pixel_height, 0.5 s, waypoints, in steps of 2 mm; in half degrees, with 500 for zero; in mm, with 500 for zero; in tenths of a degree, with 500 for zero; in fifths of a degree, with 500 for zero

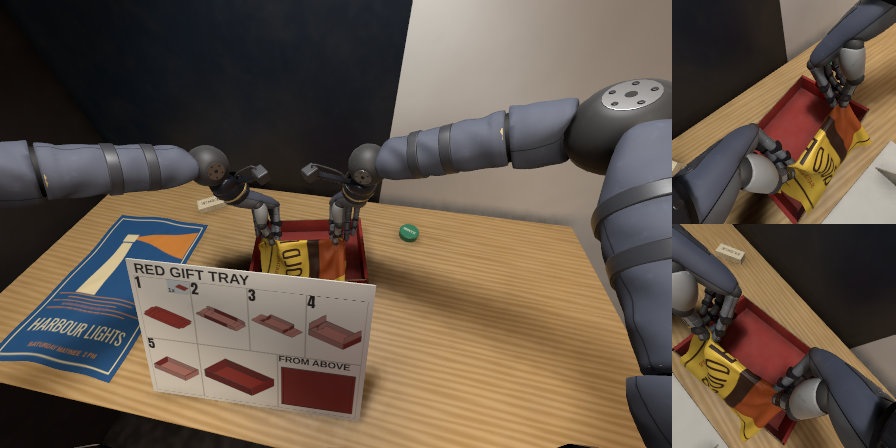R -1 501 396, -12 89 -44, -20 41 89, 0, tips 16 37 125, 22 51 126, 3 50 124, -13 47 122, -27 49 109. L -151 501 392, 14 87 -47, -40 -38 -84, 0, tips 17 -40 125, 23 -54 127, 5 -51 125, -13 -47 122, -28 -49 109. Base. Head 0 49. Camera 1441, 0 75 66, 100 0 0

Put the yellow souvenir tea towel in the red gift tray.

R334229448505500500500t504536482i497479490m502492496r500500500l500500500 L277230448506500500500t503465481i496522489m500510494r500500500l500500500 B500500500 E500501
